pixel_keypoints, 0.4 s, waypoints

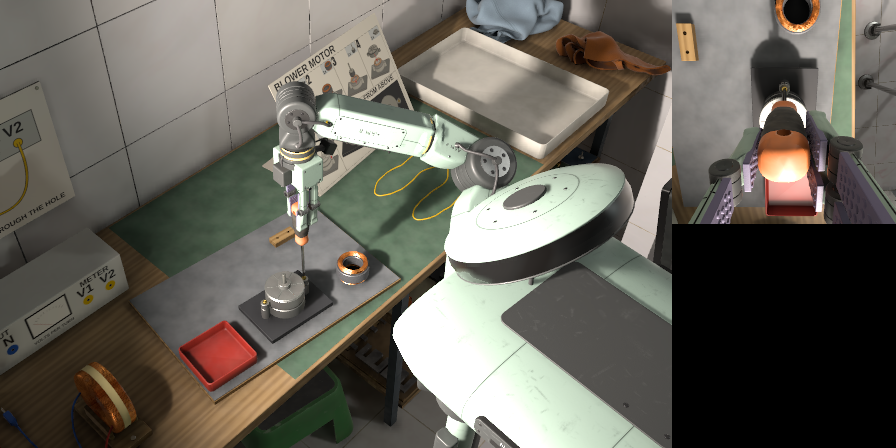R -70 -21 1511, -1 72 69, 65 53 -55, 31. Base. Camera 2148, 0 -72 -70

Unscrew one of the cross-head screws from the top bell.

R462414503457477501470493504
